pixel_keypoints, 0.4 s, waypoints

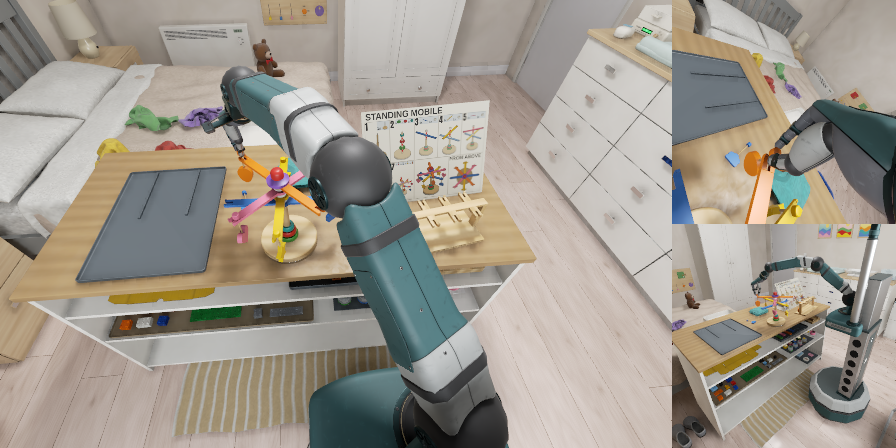R -258 -200 790, -2 62 78, -55 -66 51, 5, tips 15 29 125, 16 55 126, 7 43 68. Base. Head -6 50. Camera 1525, 0 -64 -77

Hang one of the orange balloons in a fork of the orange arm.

R394327492407392495404388490t501506498i501494498m500500500 B500500500 E500500
